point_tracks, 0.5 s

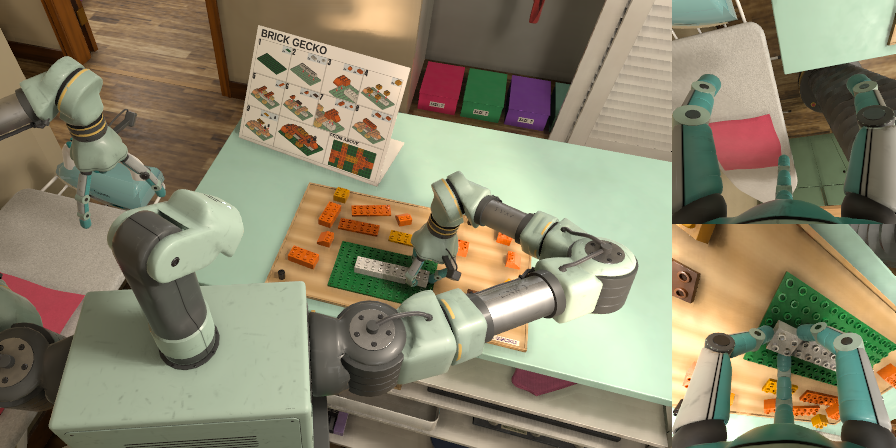R 185 109 1138, -14 68 72, -96 -28 8, 31, tips 0 -22 146, 21 13 146, -21 12 146. L -420 -60 1010, -2 65 76, 100 -4 6, 142, tips 0 82 147, 71 -41 147, -71 -41 147. Base. Camera 970, 2 -65 -76
0: (436.2, 237.2, 1.052)
1: (432.3, 277.2, 1.136)
2: (409.3, 270.3, 1.141)
3: (0.000, -0.022, 0.146)
4: (0.021, 0.013, 0.146)
5: (-0.021, 0.012, 0.146)
10: (94.7, 143.7, 0.919)
11: (158.4, 190.0, 1.015)
12: (71.8, 193.3, 1.005)
13: (0.000, 0.082, 0.147)
14: (0.071, -0.041, 0.147)
15: (-0.071, -0.041, 0.147)
base: (0.000, 0.000, 0.000)

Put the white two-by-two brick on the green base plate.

0: (429.1, 241.1, 1.047)
1: (427.7, 277.1, 1.137)
2: (410.9, 273.0, 1.142)
3: (0.000, -0.021, 0.145)
4: (0.019, 0.012, 0.145)
5: (-0.018, 0.011, 0.145)
10: (94.8, 143.5, 0.919)
11: (158.5, 189.9, 1.015)
12: (71.9, 193.3, 1.005)
